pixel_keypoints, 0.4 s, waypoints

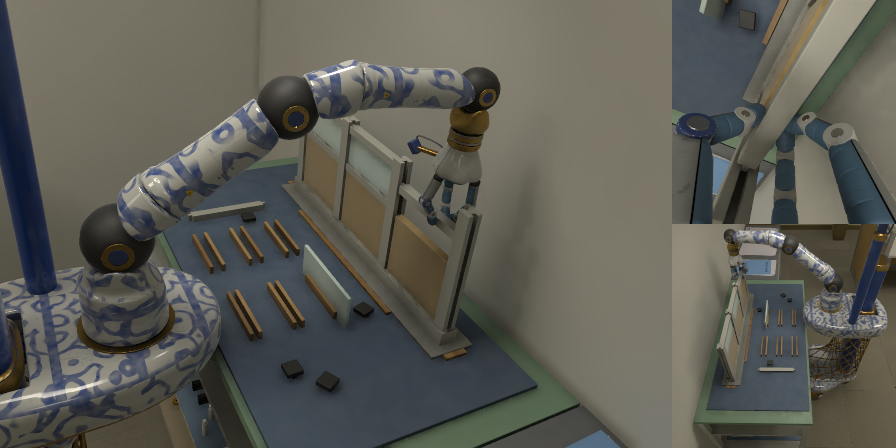R 207 -15 1152, -12 84 53, 88 -16 44, 11, tips 0 -27 146, 5 5 145, -5 5 145. Base. Camera 818, 9 -85 -51

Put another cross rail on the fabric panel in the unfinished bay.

R617436521593520517613513523t500532483i467479466m532480468 B500500500
